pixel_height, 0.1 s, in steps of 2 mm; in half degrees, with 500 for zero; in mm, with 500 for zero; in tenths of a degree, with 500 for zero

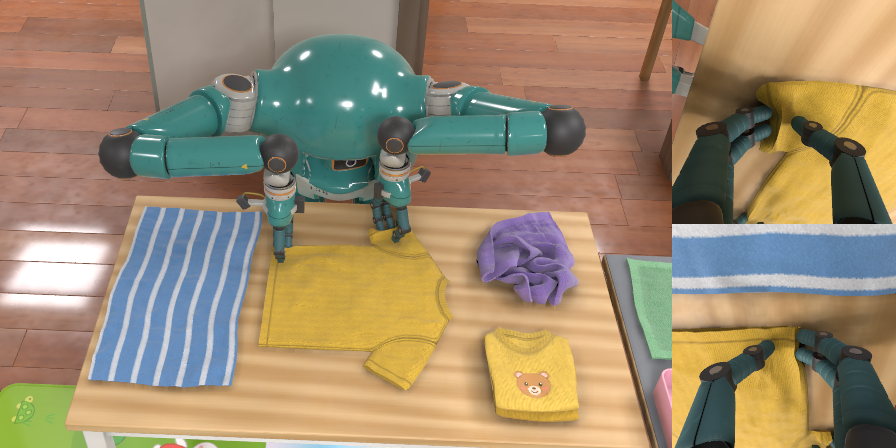R -85 1195 1209, 0 100 -4, 3 4 100, 23, tips 0 -19 146, 12 22 147, -12 21 147. L 137 1195 1267, 2 100 -5, 46 -6 -89, 21, tips 0 17 146, 12 -21 146, -12 -22 146. Base. Camera 1993, 1 68 73, 100 -2 0

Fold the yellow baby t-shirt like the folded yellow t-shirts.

R281252397500500500491t500505500i500496500m500495500 L392233397500500499492t500495500i500503501m500504501
